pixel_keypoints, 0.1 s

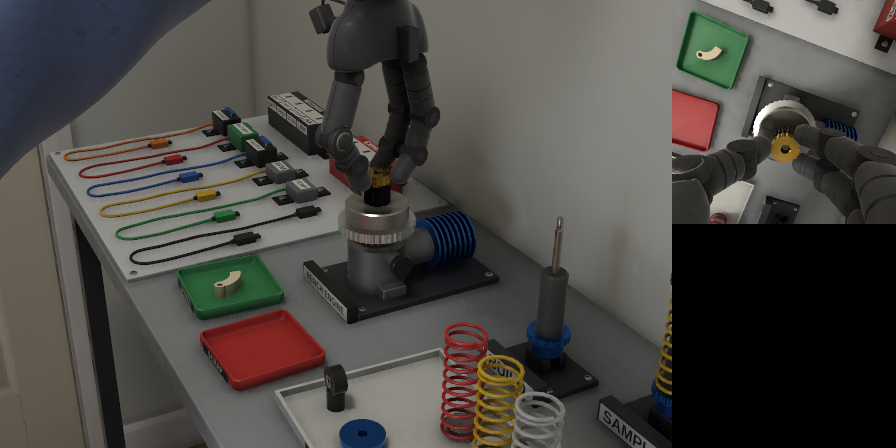R 42 -59 983, 2 89 45, 74 -31 60, 20, tips 0 -23 177, 15 19 178, -15 19 178. Camera 529, -1 -90 -45

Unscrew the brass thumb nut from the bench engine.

R540244500532418504546408495t500512497i500495498m500496498
